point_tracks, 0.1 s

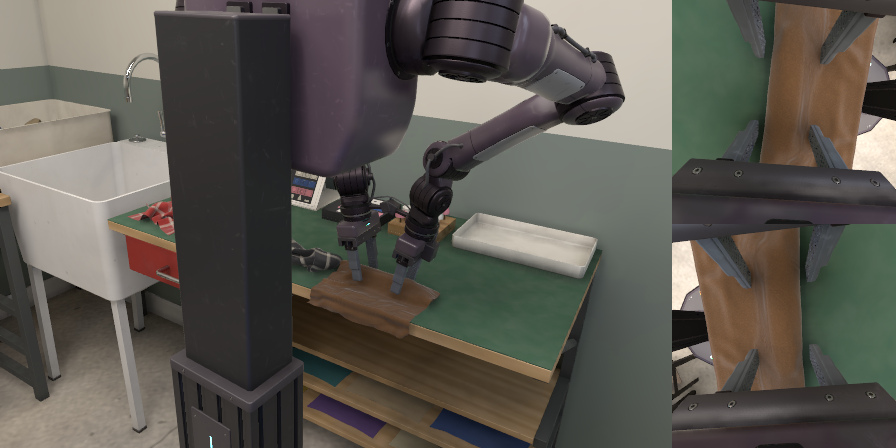R 147 122 1175, -20 86 47, 54 -31 78, 63. L 66 101 1224, 15 95 27, -53 31 -78, 63. Base. Camera 1404, 2 -92 -38
0: (418.1, 232.5, 1.118)
1: (394.3, 287.6, 1.143)
2: (411.5, 272.5, 1.208)
10: (356.7, 217.0, 1.192)
11: (354.9, 275.1, 1.192)
12: (373.2, 261.1, 1.257)
base: (0.000, 0.000, 0.000)

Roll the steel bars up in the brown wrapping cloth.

0: (417.6, 235.9, 1.121)
1: (393.9, 290.8, 1.146)
2: (411.2, 275.5, 1.211)
10: (356.5, 220.3, 1.194)
11: (354.8, 278.3, 1.195)
12: (373.0, 264.0, 1.260)
